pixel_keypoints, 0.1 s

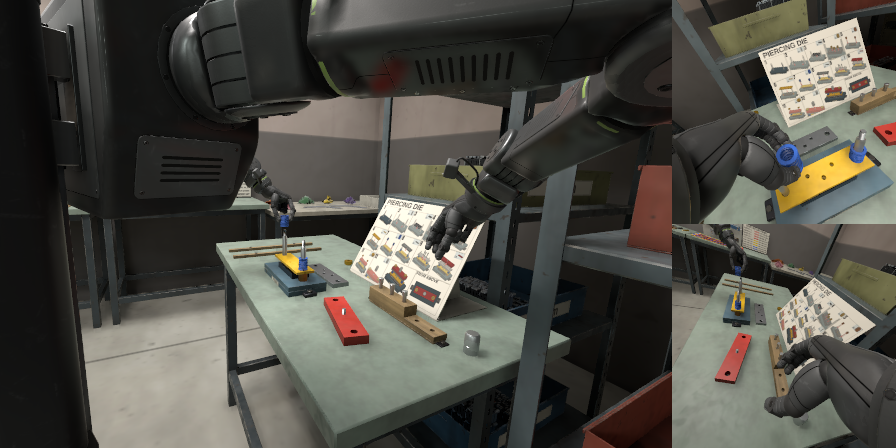R 182 46 582, -40 89 19, 9 -17 98, 40, tips 12 13 105, 20 65 106, 5 66 106, -8 34 55, -17 33 50. L -169 -19 1054, 17 97 -20, -88 6 -48, 22, tips 13 -21 104, 20 -55 106, 5 -56 105, -9 -36 47, -18 -35 43. Base. Camera 372, 4 -98 -18

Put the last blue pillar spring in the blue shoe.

R630446499602544495595530504t500499500l500500500 L443437530444487536451487529t501490498i499507498m500504499r500500500l500500500 B500500500
